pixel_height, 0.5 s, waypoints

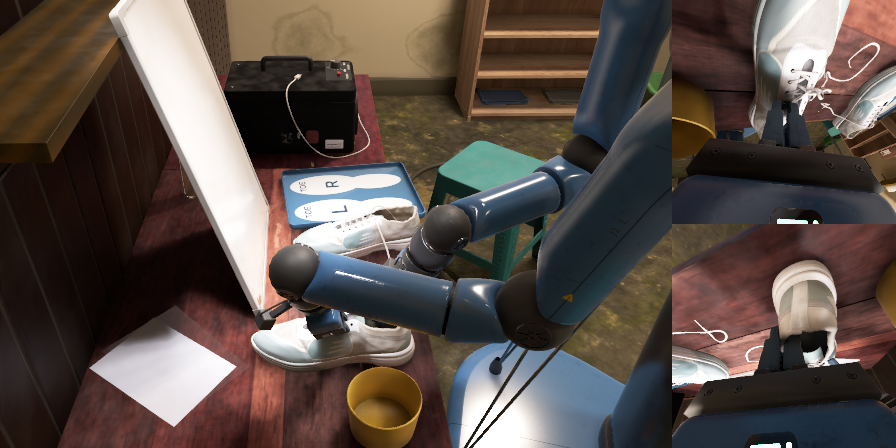R 89 767 759, -42 91 4, -13 -1 -99, 8. L 13 740 708, 29 87 39, -17 -36 92, 10. Base. Camera 825, 1 60 80, 100 -1 0

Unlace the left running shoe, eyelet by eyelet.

R380314054500500500492 L335325079499500500500 B500500500
